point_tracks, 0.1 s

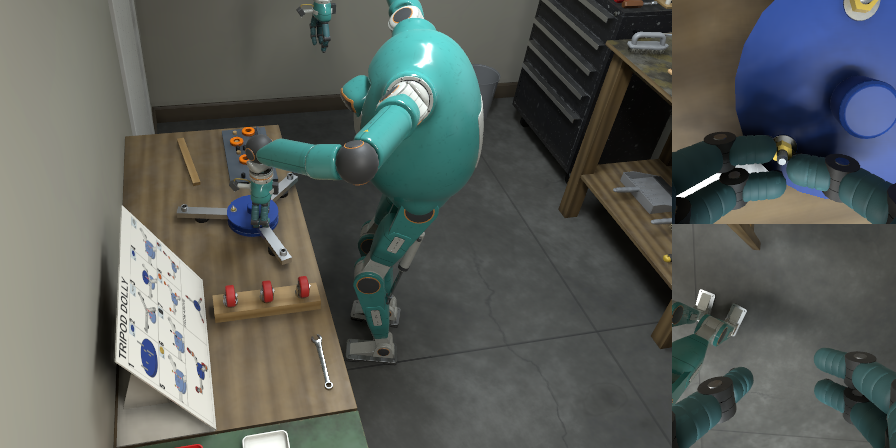R -51 -598 2163, -5 75 66, -35 -63 69, 40, tips 0 -29 145, 12 28 146, -12 28 146. L -193 -7 1743, -4 75 66, 11 -66 75, 2, tips 0 10 129, 12 -13 130, -12 -6 130. Base. Camera 1187, 5 -75 -66
0: (321.0, 7.7, 2.084)
1: (322.7, 46.7, 2.142)
2: (316.7, 38.9, 2.184)
3: (0.000, -0.029, 0.145)
4: (0.012, 0.028, 0.146)
5: (-0.012, 0.028, 0.146)
10: (261.0, 185.0, 1.663)
11: (263.5, 217.5, 1.751)
12: (261.9, 223.0, 1.734)
13: (0.000, 0.010, 0.129)
14: (0.012, -0.013, 0.130)
15: (-0.012, -0.006, 0.130)
base: (0.000, 0.000, 0.000)

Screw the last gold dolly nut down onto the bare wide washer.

4: (0.012, 0.027, 0.146)
10: (260.7, 185.9, 1.660)
11: (264.8, 219.1, 1.746)
12: (260.0, 223.1, 1.734)
13: (0.000, 0.005, 0.125)
14: (0.012, -0.008, 0.128)
15: (-0.012, -0.003, 0.128)
